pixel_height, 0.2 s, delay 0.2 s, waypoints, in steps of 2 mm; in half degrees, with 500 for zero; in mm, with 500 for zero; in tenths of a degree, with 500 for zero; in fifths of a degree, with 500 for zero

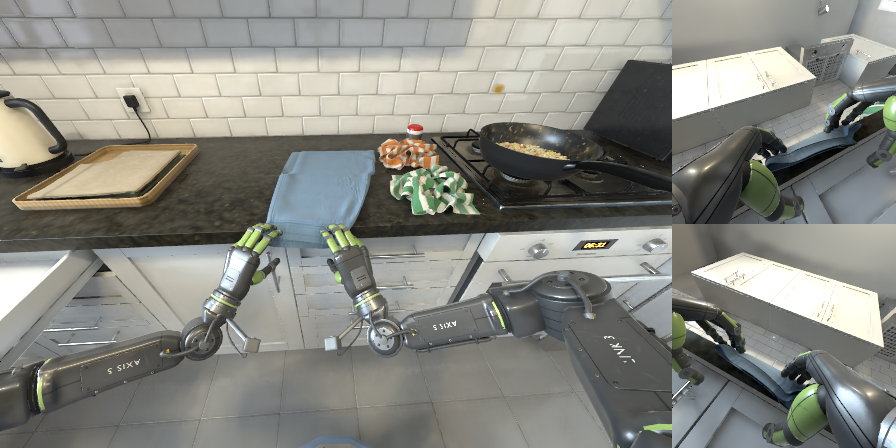R -17 406 394, -45 25 85, -12 -97 22, 70, tips 15 4 124, 21 87 125, 4 92 125, -13 91 121, -26 83 111. L -142 404 390, 45 25 86, -12 97 -22, 68, tips 15 -8 124, 21 -88 126, 4 -94 125, -13 -95 121, -26 -83 111. Base. Head 0 40. Camera 1282, 0 64 77, 100 0 0

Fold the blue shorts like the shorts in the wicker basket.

R327245441499500499485t500508500i500492500m500492500r500492500l499508498 L275245442499500500487t500493500i500507500m500508500r500508500l499492498 B500500500 E499502
